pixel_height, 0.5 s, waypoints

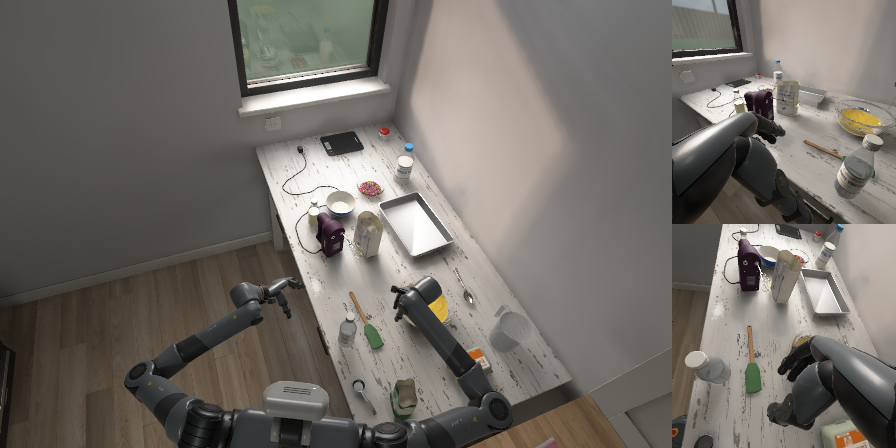R 287 1267 633, -26 91 -33, 21 39 90, 42, tips 17 18 123, 26 76 125, 6 76 124, -15 76 121. L -72 1310 690, 58 80 -15, -28 2 -96, 96, tips 17 13 122, 29 -106 123, 6 -107 125, -18 -107 121. Base. Camera 1552, 5 78 62, 100 -6 0

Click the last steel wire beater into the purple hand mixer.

R421329250510482496505t500497500i500503499m500503500r500503500 L294299243t500501500i500500500m500500500r500500500 B500500500
